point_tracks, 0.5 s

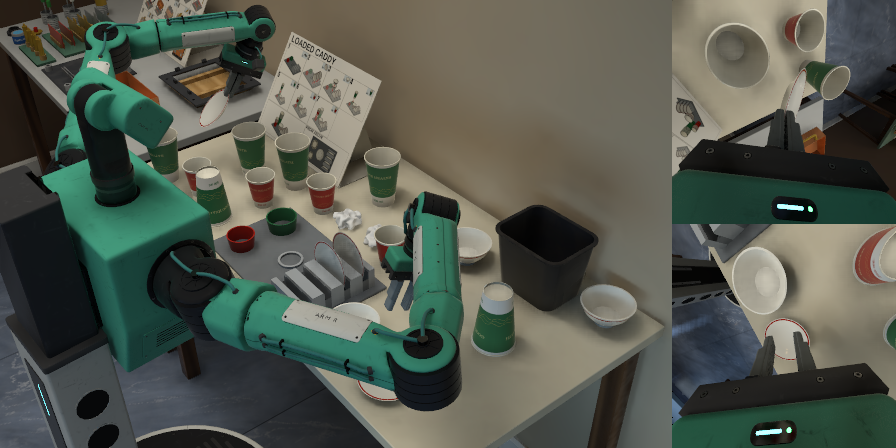R 120 153 1574, -28 82 50, 89 4 45, 26. L -280 -347 2134, -43 73 53, -89 -23 -39, 2. Camera 1191, -5 -81 -59
0: (417.8, 252.3, 1.515)
1: (386.8, 302.1, 1.564)
2: (407.4, 301.9, 1.585)
10: (245.1, 52.2, 2.070)
11: (224.4, 89.5, 2.129)
12: (232.3, 92.0, 2.138)

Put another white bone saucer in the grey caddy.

0: (454.1, 300.0, 1.517)
1: (411.8, 344.6, 1.554)
2: (430.8, 349.1, 1.576)
10: (250.8, 73.6, 1.940)
11: (240.8, 116.3, 2.010)
12: (248.8, 116.3, 2.017)
